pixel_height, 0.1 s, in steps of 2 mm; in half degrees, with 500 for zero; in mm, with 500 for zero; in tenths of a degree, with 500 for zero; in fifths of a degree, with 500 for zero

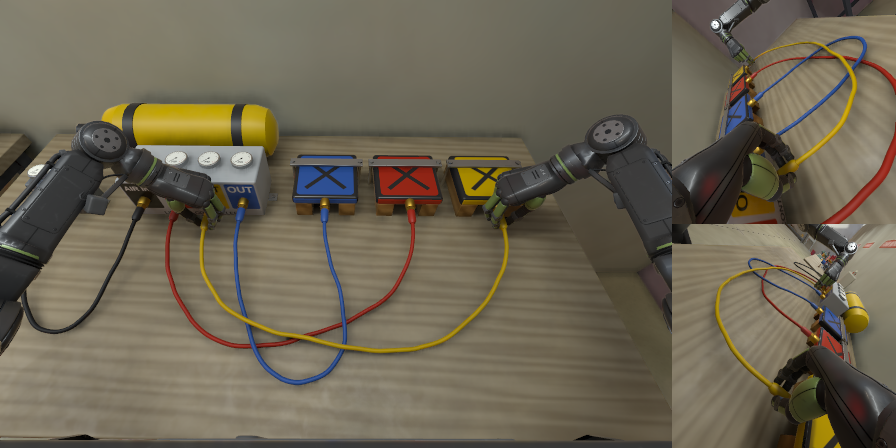R 351 514 394, 1 100 3, -100 1 -2, 11, tips 15 32 125, 24 59 126, 6 58 126, -10 43 56, -22 41 51. L -276 516 393, 0 100 5, -100 0 0, 11, tips 15 -31 124, 24 -58 125, 6 -57 125, -10 -43 56, -22 -42 51. Base. Head 0 53. Camera 1418, 0 80 60, 100 0 0

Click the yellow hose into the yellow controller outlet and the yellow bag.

R500218452500500500489t500521492i498491497m500491496r500500500l500500500 L205219450500500500489t501480493i498510497m499508496r500501500l501500500 B500500500
